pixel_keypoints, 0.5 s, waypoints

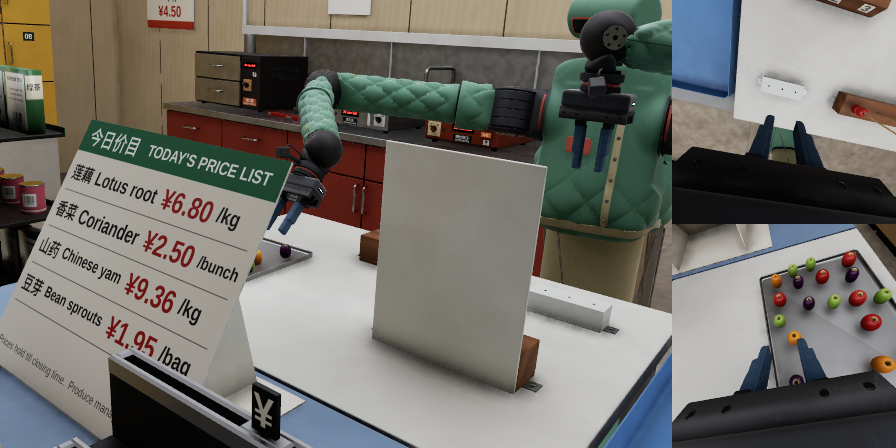R -127 3 1367, -48 81 -34, -78 -21 59, 37. L 436 -106 1115, -5 96 28, -78 -21 59, 28. Base. Camera 476, 5 -96 -28

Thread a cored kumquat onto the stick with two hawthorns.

R449449490430521489411512490 L761303500 B500500500
